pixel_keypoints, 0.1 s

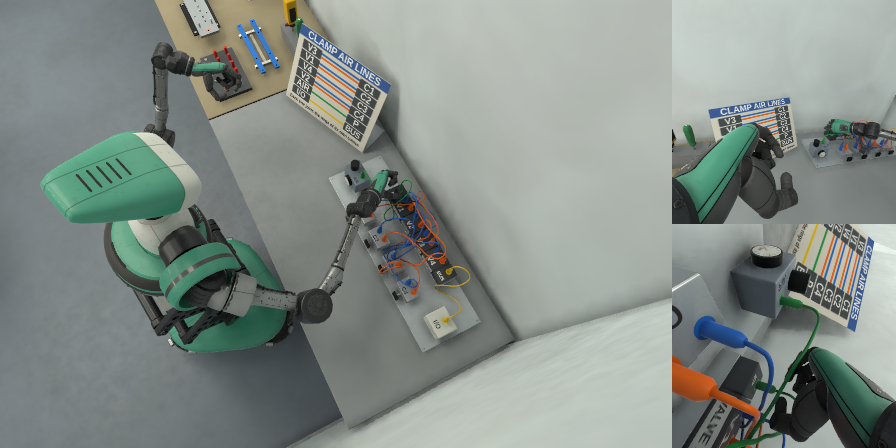R 215 -131 1467, 88 0 48, -20 -91 36, 13, tips 17 27 107, 17 67 108, 6 44 74, -10 40 66, -22 39 59. L -322 -398 1340, 48 74 47, -84 54 0, 12, tips 17 -28 106, 17 -67 108, 7 -44 74, -10 -40 66, -21 -39 59. Base. Camera 1425, 0 -37 -93

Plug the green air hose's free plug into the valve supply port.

R525434476557447478554430481t500499500i500499500m500500500r500500500l500500500 L372255500393311500399304500t500500500i500500500m500500500r500500500l501499500
